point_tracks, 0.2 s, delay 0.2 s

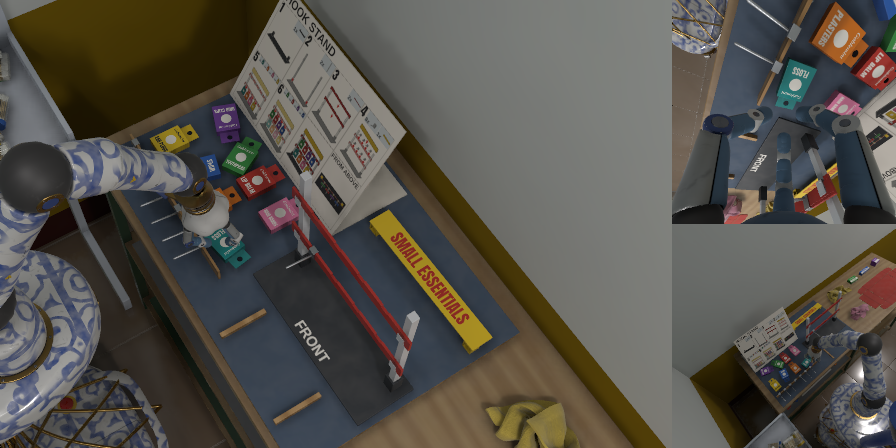R -226 21 1748, 10 41 91, 84 -52 14, 32, tips 0 -24 146, 21 12 147, -21 12 146. Base. Camera 1674, 5 -48 -87
0: (202.2, 207.2, 1.639)
1: (205.1, 241.1, 1.744)
2: (228.4, 226.9, 1.752)
3: (0.000, -0.024, 0.146)
4: (0.021, 0.012, 0.147)
5: (-0.021, 0.012, 0.146)
base: (0.000, 0.000, 0.000)

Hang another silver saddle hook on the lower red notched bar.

0: (191.3, 201.6, 1.683)
1: (189.2, 236.9, 1.784)
2: (212.2, 223.9, 1.796)
4: (0.020, 0.012, 0.146)
5: (-0.020, 0.012, 0.146)
